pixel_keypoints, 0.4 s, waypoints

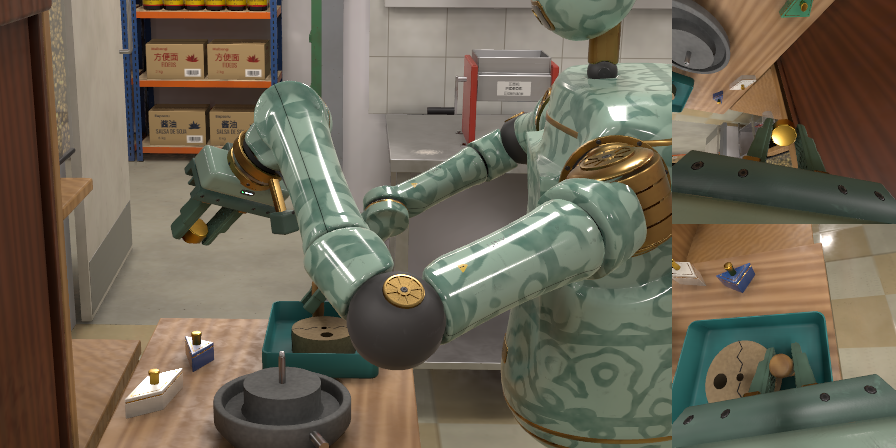R -45 138 1912, -63 77 12, -15 -27 95, 22. L -171 8 1310, -60 58 55, -76 -19 -62, 30. Base. Camera 740, 0 -96 -28

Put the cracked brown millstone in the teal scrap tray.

R517538500476624495472606504 L413417499345503502373513497 B500500500
